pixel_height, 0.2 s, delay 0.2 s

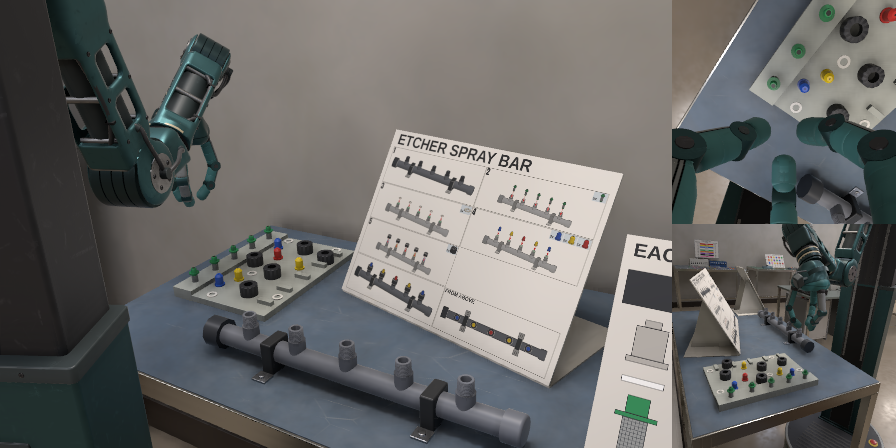R -277 369 1112, 0 100 0, 90 0 -43, 23, tips 0 -20 152, 17 10 152, -17 10 152. Base. Camera 556, -2 37 93, 100 6 0

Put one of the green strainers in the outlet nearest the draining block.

R192214148500500500501t500500500i500500500m500500500 B500500500
